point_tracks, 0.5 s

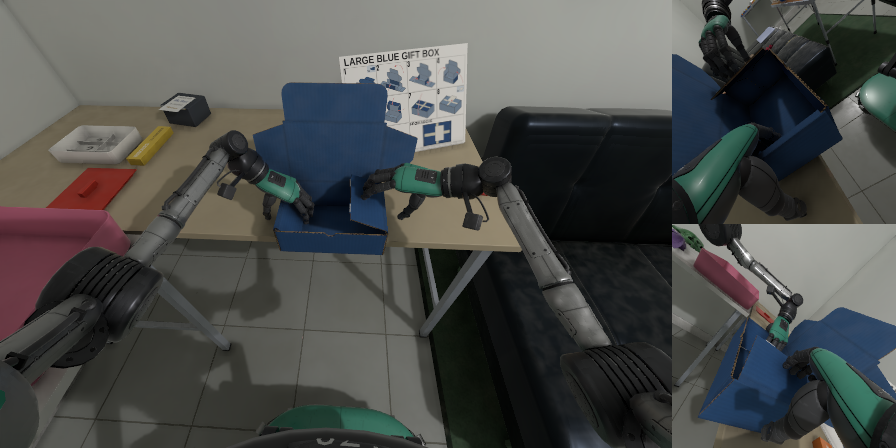R 112 -44 608, -41 40 82, -85 -48 -19, 84, tips 15 -2 125, 21 98 125, 4 96 125, -12 97 121, -27 94 107. L -127 -17 689, -5 62 78, -100 -7 -1, 83, tips 15 2 125, 21 -96 126, 4 -96 125, -13 -96 121, -28 -97 106. Base. Head 3 45. Camera 1332, -1 -65 -76
0: (418.8, 175.2, 0.510)
1: (402.0, 215.1, 0.619)
2: (364.8, 192.5, 0.598)
3: (0.015, -0.002, 0.125)
4: (0.021, 0.098, 0.125)
5: (0.004, 0.096, 0.125)
6: (-0.012, 0.097, 0.121)
7: (-0.027, 0.094, 0.107)
10: (281.3, 182.0, 0.595)
11: (266.2, 215.0, 0.689)
12: (306.1, 217.7, 0.690)
13: (0.015, 0.002, 0.125)
14: (0.021, -0.096, 0.126)
15: (0.004, -0.096, 0.125)
16: (-0.013, -0.096, 0.121)
17: (-0.028, -0.097, 0.106)
base: (0.000, 0.000, 0.000)
head: (0.061, 0.779)

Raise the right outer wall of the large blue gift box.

0: (388.6, 188.3, 0.541)
1: (404.6, 209.5, 0.651)
2: (362.1, 209.2, 0.660)
3: (0.015, -0.003, 0.124)
4: (0.021, 0.096, 0.125)
6: (-0.012, 0.096, 0.121)
7: (-0.028, 0.097, 0.106)
10: (282.3, 184.9, 0.603)
11: (266.0, 217.2, 0.694)
12: (305.4, 220.5, 0.697)
15: (0.004, -0.095, 0.127)
17: (-0.028, -0.098, 0.106)
